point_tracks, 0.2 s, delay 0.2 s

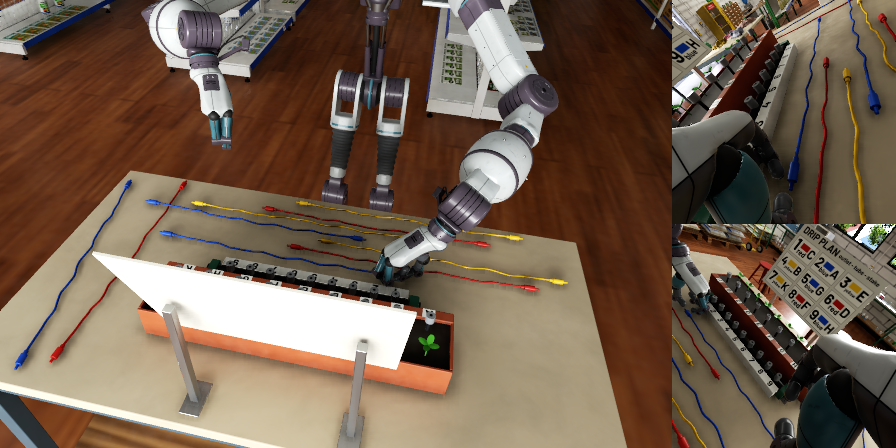R -264 -194 1132, -3 75 66, 23 65 -72, 12, tips 24 36 133, 26 82 135, 8 54 93. L 150 136 1145, -3 74 67, 94 -20 26, 9, tips 24 -37 133, 26 -79 135, 9 -55 93. Base. Camera 861, 4 -75 -66
0: (217.2, 94.4, 1.052)
1: (223.7, 137.7, 1.143)
2: (224.5, 144.8, 1.120)
3: (0.024, 0.036, 0.133)
4: (0.026, 0.082, 0.135)
5: (0.008, 0.054, 0.093)
10: (403.9, 244.1, 1.065)
11: (403.1, 278.2, 1.149)
12: (392.0, 281.0, 1.141)
13: (0.024, -0.037, 0.133)
14: (0.026, -0.079, 0.135)
15: (0.009, -0.055, 0.093)
base: (0.000, 0.000, 0.000)

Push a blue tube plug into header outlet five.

0: (217.3, 94.4, 1.052)
1: (223.8, 137.6, 1.143)
2: (224.5, 144.8, 1.120)
5: (0.008, 0.054, 0.094)
10: (403.4, 239.8, 1.076)
11: (401.6, 272.8, 1.163)
12: (392.3, 277.4, 1.151)
14: (0.027, -0.080, 0.135)
15: (0.008, -0.055, 0.094)
